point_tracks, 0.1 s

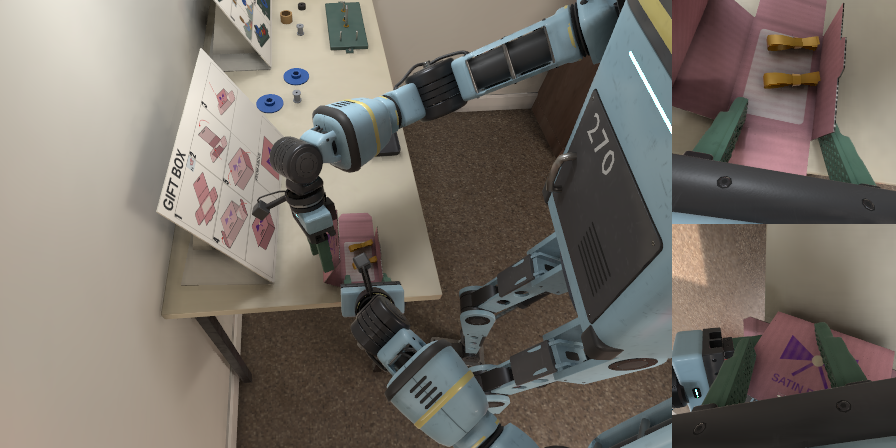R -28 64 817, 19 82 53, -38 -44 81, 55. L 62 116 857, -3 -21 98, 100 -5 2, 64. Base. Camera 1574, 1 -55 -83
0: (306.8, 203.5, 0.753)
1: (327.6, 265.7, 0.786)
2: (314.2, 246.3, 0.847)
10: (372.3, 302.8, 0.740)
11: (385.6, 278.4, 0.858)
12: (344.8, 280.5, 0.856)
base: (0.000, 0.000, 0.000)

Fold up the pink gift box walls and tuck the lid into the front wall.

0: (300.5, 201.9, 0.756)
1: (336.7, 258.8, 0.787)
2: (311.3, 244.1, 0.854)
10: (372.0, 304.2, 0.745)
11: (386.2, 280.3, 0.863)
12: (345.6, 282.8, 0.863)
